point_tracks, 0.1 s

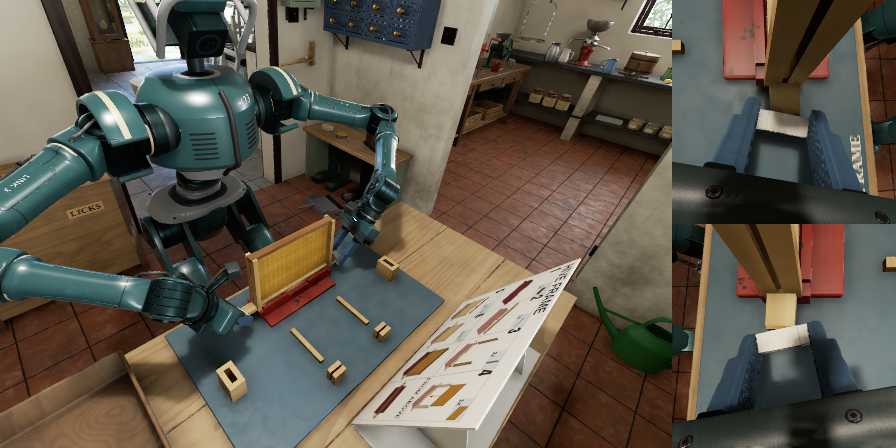R -207 193 707, 26 36 90, 84 38 -40, 37. L 3 80 878, -57 79 22, -51 -55 66, 37. Base. Camera 648, 7 -80 -60
0: (203.0, 306.0, 0.599)
1: (228.3, 307.4, 0.718)
2: (247.5, 320.3, 0.695)
10: (362.7, 216.9, 0.852)
11: (330.8, 246.7, 0.897)
12: (341.8, 259.7, 0.859)
base: (0.000, 0.000, 0.000)

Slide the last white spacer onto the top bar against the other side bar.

0: (202.0, 303.9, 0.603)
1: (234.6, 310.3, 0.714)
2: (241.0, 315.2, 0.705)
10: (360.6, 216.1, 0.854)
11: (332.9, 250.8, 0.884)
12: (337.0, 255.3, 0.871)
